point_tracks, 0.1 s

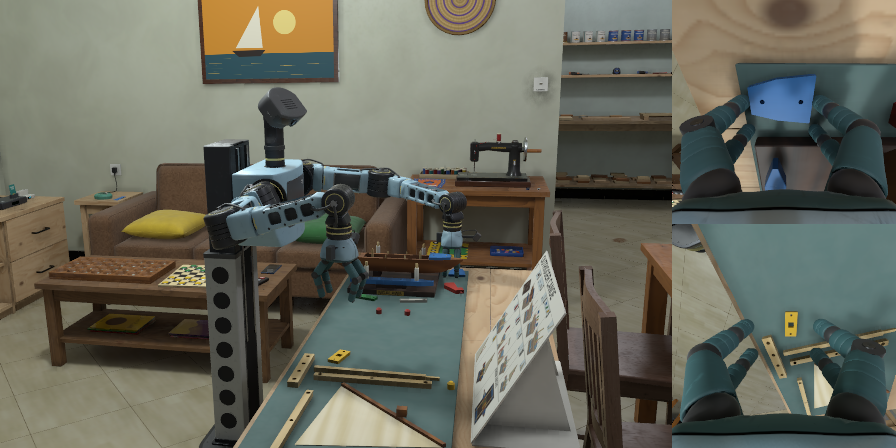R 10 160 1642, 2 97 23, 88 9 -46, 61, tips 19 -39 131, 19 38 131, -19 39 131, -19 -39 131. L 373 148 2252, 2 97 22, -21 22 -95, 64, tips 19 37 131, 19 -43 131, -19 -42 131, -19 38 131. Base. Camera 687, -2 -97 -23
0: (338.2, 241.7, 1.614)
1: (324.2, 288.6, 1.660)
2: (354.5, 293.3, 1.623)
3: (0.019, -0.039, 0.131)
4: (0.019, 0.038, 0.131)
5: (-0.019, 0.039, 0.131)
6: (-0.019, -0.039, 0.131)
10: (451.1, 232.8, 2.225)
11: (449.6, 272.6, 2.212)
12: (451.1, 265.2, 2.292)
13: (0.019, 0.037, 0.131)
14: (0.019, -0.043, 0.131)
15: (-0.019, -0.042, 0.131)
16: (-0.019, 0.038, 0.131)
base: (0.000, 0.000, 0.000)

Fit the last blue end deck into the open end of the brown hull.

0: (338.4, 241.6, 1.614)
1: (324.2, 288.5, 1.661)
2: (354.7, 293.2, 1.624)
4: (0.019, 0.039, 0.131)
10: (451.1, 233.3, 2.227)
11: (449.7, 272.3, 2.222)
12: (450.9, 266.3, 2.286)
13: (0.019, 0.034, 0.131)
14: (0.019, -0.036, 0.131)
15: (-0.019, -0.035, 0.131)
16: (-0.019, 0.033, 0.131)
